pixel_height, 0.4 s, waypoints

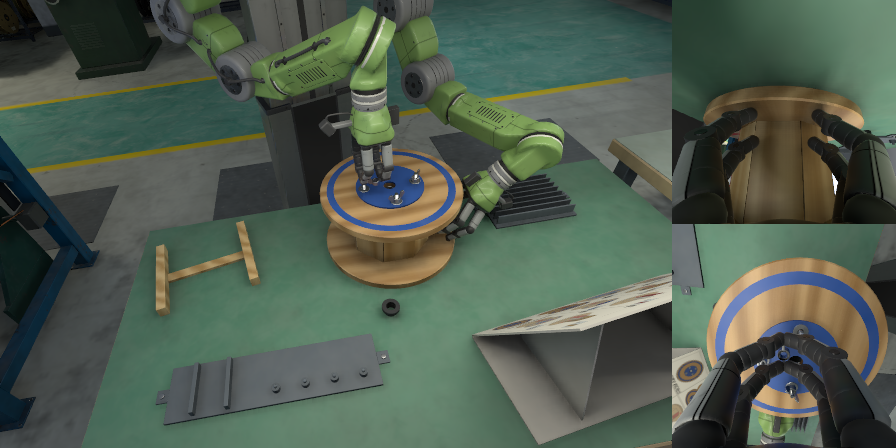R 31 447 607, 1 100 -1, -26 1 97, 0, tips 19 -4 145, 18 5 146, -18 6 145, -18 -7 146. L 191 616 640, -69 72 -2, 4 1 -100, 60, tips 18 38 147, 18 -38 147, -18 -38 147, -18 38 147. Base. Camera 660, -6 68 73, 100 9 0

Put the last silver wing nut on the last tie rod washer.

R371167212502481500501t500530477i500456463m500457464r500543464 L440221039500500500499t501501500i500501500 B500500500
